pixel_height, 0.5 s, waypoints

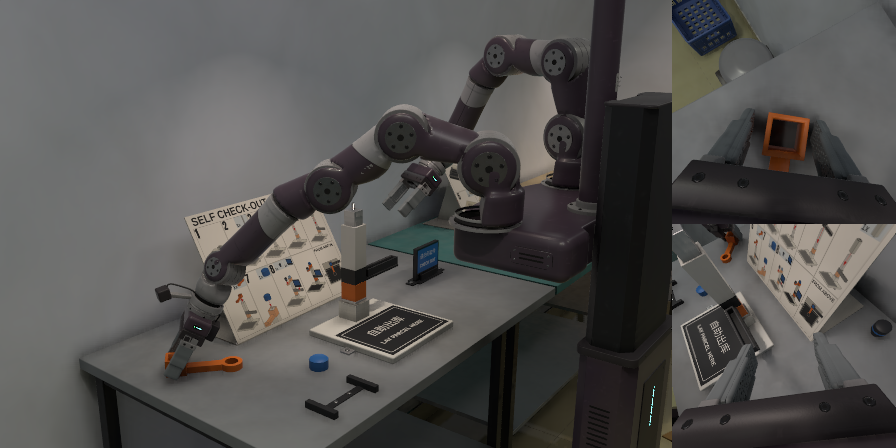R 145 450 1741, -67 67 -32, -44 0 90, 67. L -333 655 1307, -49 87 -8, -17 0 99, 66. Base. Camera 676, 0 27 96, 100 1 0

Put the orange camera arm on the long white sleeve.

R395206226 L173362022500500501468 B500500500
